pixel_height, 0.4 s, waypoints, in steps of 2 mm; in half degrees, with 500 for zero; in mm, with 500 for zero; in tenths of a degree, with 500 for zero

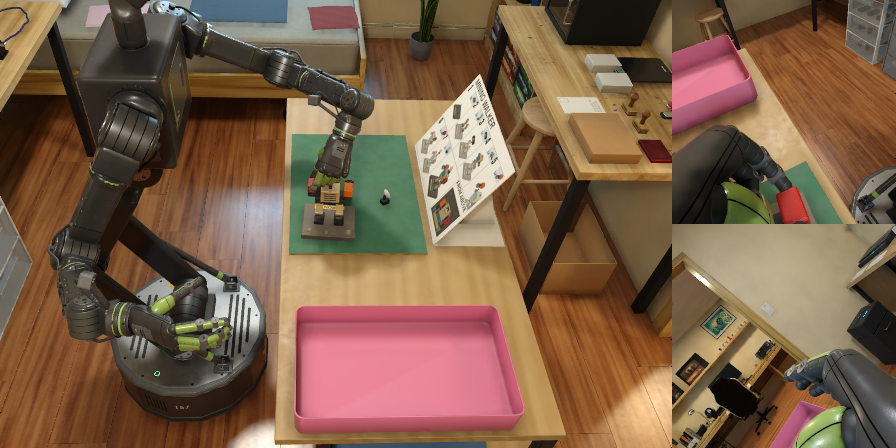R -188 866 637, 85 -4 53, 52 -10 -85, 96, tips 15 -12 123, 21 106 124, 4 106 125, -13 107 122, -28 104 102. L -15 1002 1119, -41 91 10, 6 -9 99, 16, tips 16 -24 124, 16 -66 125, 6 -45 62, -10 -43 55, -22 -42 51. Base. Camera 1963, 3 72 70, 100 -4 0

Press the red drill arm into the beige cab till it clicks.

R209302549500500500500 L313183476500500499485t502484496i502516495m500501501r500500500l500500500
